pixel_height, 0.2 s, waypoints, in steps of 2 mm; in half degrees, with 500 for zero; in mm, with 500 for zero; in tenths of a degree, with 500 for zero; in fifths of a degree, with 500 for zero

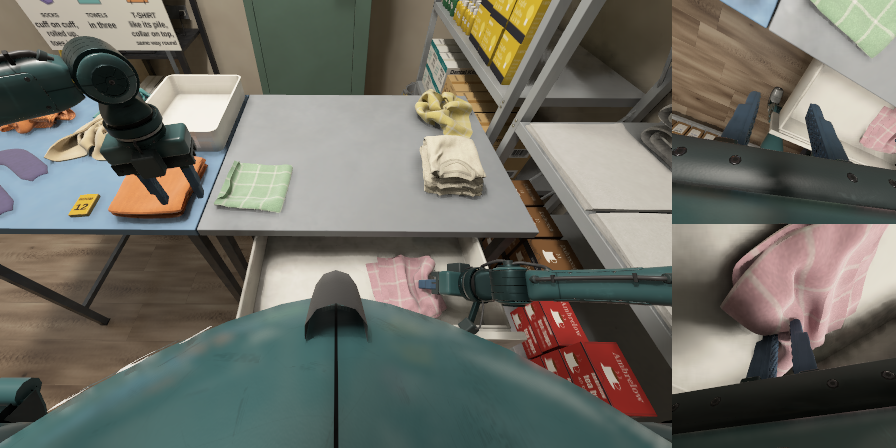R 222 617 285, -40 83 39, -91 -40 -9, 16. L -279 357 342, 0 100 0, 97 0 26, 50. Base. Head 0 53. Camera 1348, 0 79 61, 100 0 0

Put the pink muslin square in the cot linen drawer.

R427284366500500500504 L180192495500500500500 B500500500
